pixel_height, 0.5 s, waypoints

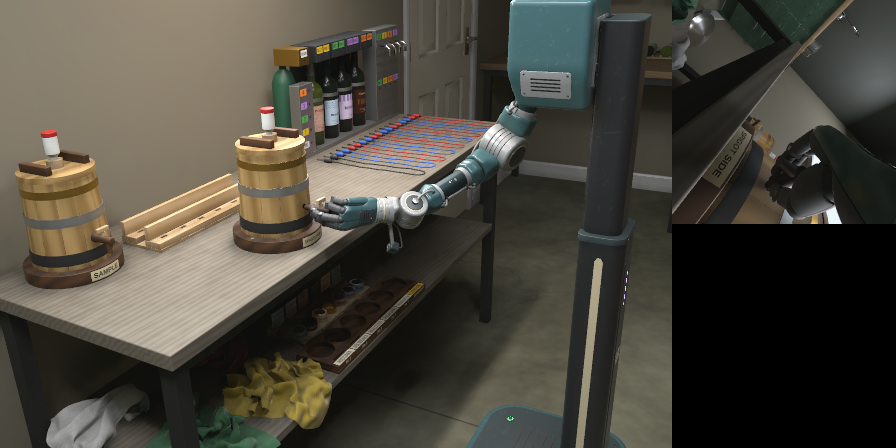R -69 590 1555, -89 -13 44, -44 -1 -90, 8, tips 16 34 124, 24 54 125, 6 59 126, -10 43 56, -22 42 51. Base. Camera 676, -2 37 93, 100 4 0

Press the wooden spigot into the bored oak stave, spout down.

R327212086500500500492t500512496i499498499m499489494r500500500l500500500 B500500500
